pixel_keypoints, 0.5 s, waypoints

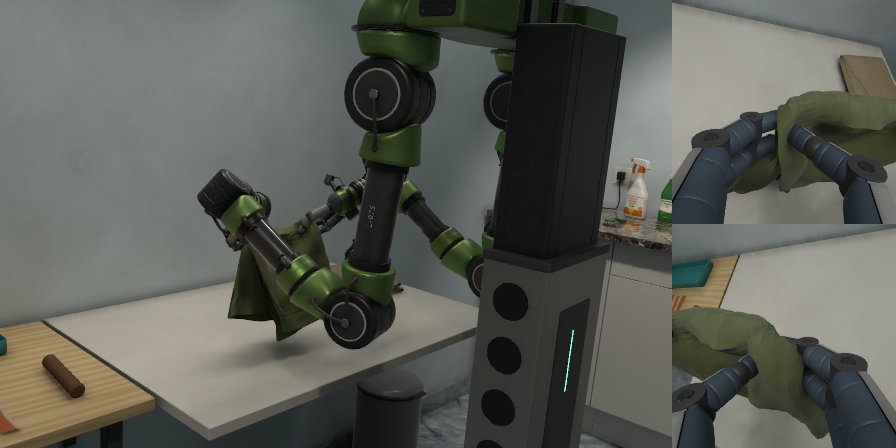R -69 17 1616, -77 60 23, 39 15 91, 5, tips 0 -22 144, 12 0 144, -12 0 146. L -203 34 1482, -22 51 83, 83 -35 44, 3, tips 0 10 143, 12 -8 147, -12 -11 145. Base. Camera 605, 6 -98 -20

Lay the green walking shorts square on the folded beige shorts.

R509463501469508503473510499t500529486i500481489m500477485 L414478501411520500405523502t500474484i500524487m500521489 B515349512
